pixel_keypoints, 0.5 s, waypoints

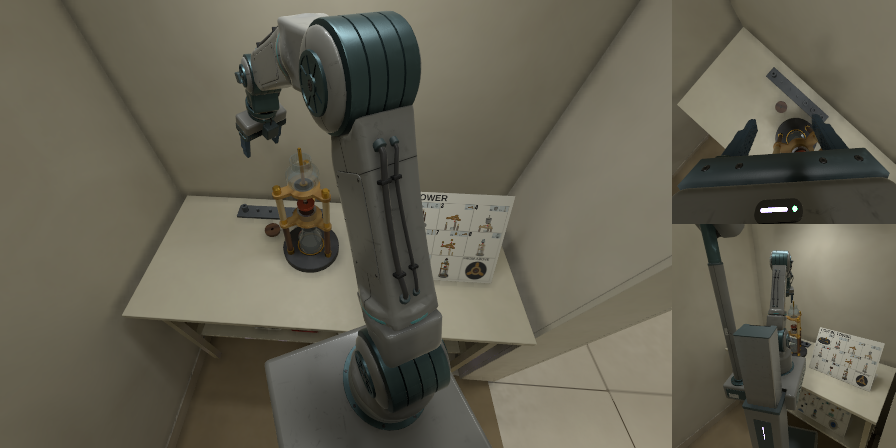R -199 -210 748, -25 37 90, 73 -54 42, 78. Base. Head -19 52. Camera 861, 0 -62 -79

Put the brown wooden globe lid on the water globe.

R416392644409428655442424609 B500500500
